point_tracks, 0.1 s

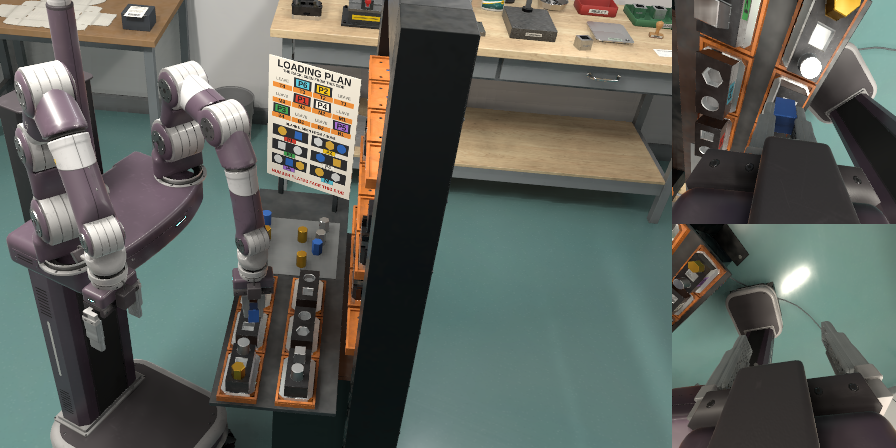R -424 198 1407, -7 79 61, -47 51 -72, 94. L -203 212 1789, -6 79 61, -99 5 -16, 25. Base. Camera 1399, 7 -79 -60
0: (108.5, 279.2, 1.334)
1: (135.6, 307.8, 1.448)
2: (94.9, 343.8, 1.366)
10: (252.0, 272.7, 1.716)
11: (243.2, 309.7, 1.786)
12: (261.5, 308.4, 1.793)
base: (0.000, 0.000, 0.000)

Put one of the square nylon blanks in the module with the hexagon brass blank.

0: (108.3, 279.3, 1.334)
1: (135.5, 307.8, 1.448)
2: (94.9, 343.9, 1.366)
10: (244.3, 289.9, 1.666)
11: (240.1, 326.7, 1.738)
12: (248.6, 327.1, 1.740)
